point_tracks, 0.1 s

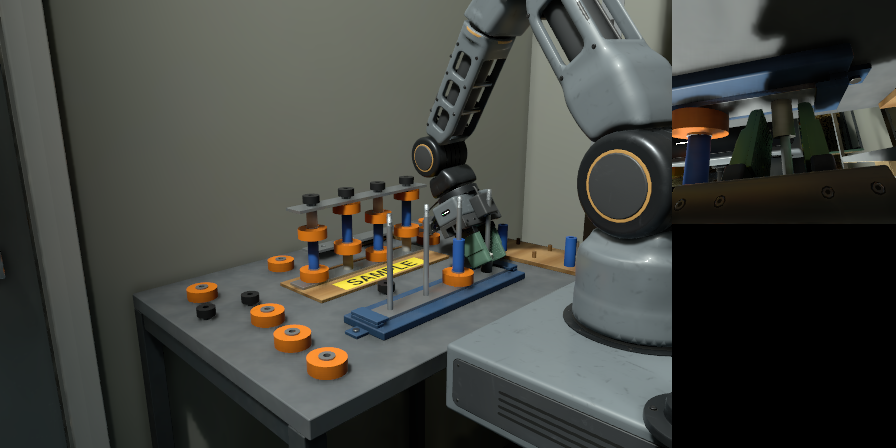R 246 52 897, 37 91 -20, 77 -18 62, 27. Base. Camera 1182, -3 -97 -25
0: (455.0, 189.1, 0.921)
1: (476.9, 257.9, 0.883)
2: (494.2, 251.6, 0.912)
base: (0.000, 0.000, 0.000)

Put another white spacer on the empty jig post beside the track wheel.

0: (455.4, 171.9, 0.914)
1: (477.5, 240.4, 0.875)
2: (494.9, 234.7, 0.904)
